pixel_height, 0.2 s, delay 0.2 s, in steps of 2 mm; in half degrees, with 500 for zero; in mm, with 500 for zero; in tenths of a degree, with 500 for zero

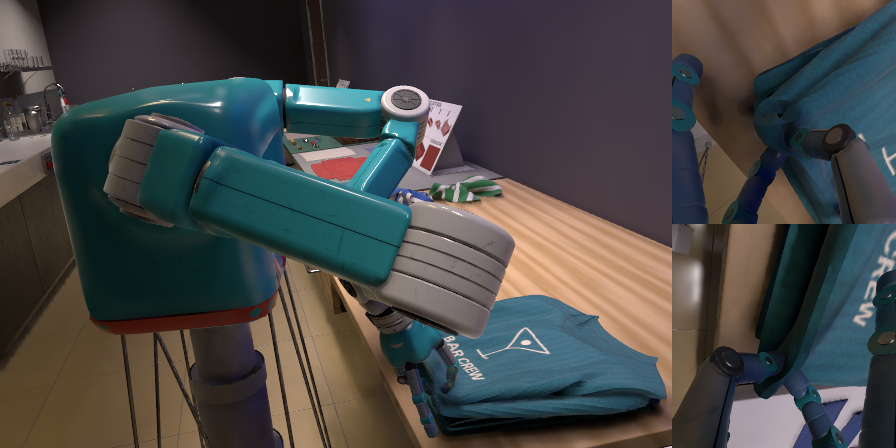R 94 480 749, 39 92 7, 88 -34 -34, 1, tips 0 -8 120, 82 0 120, 0 7 119, -75 0 122. L 69 481 962, 40 91 7, 80 -39 45, 0, tips 0 8 121, 75 0 122, 0 -5 119, -75 0 121. Base. Camera 1357, -3 29 96, 99 11 0

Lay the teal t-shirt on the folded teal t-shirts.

R437388438500500500546t500476503i510500493m500526504r483500490 L403322438500500500547t500525502i519500489m500473504r482500489 B500500500
